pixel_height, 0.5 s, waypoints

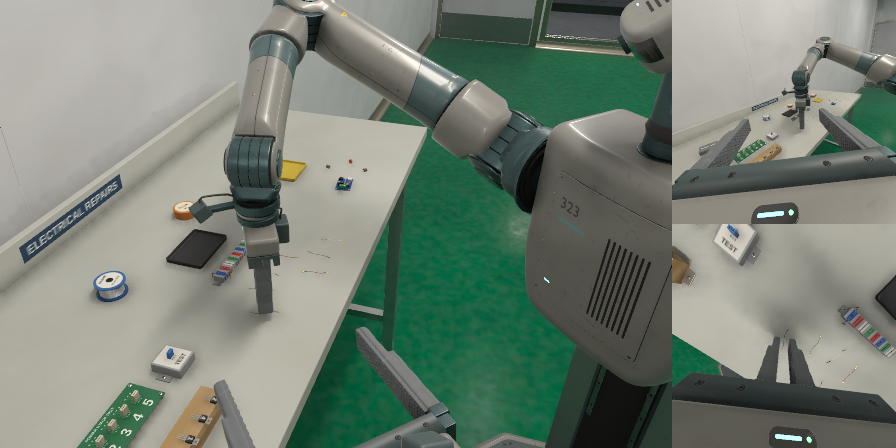R -117 632 746, 0 100 1, -21 -1 98, 16. L -32 397 373, -43 10 90, 90 -5 43, 128. Camera 657, 0 54 84, 100 0 0

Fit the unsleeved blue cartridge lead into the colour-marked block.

R264303020500498500500 L298369259500500500500
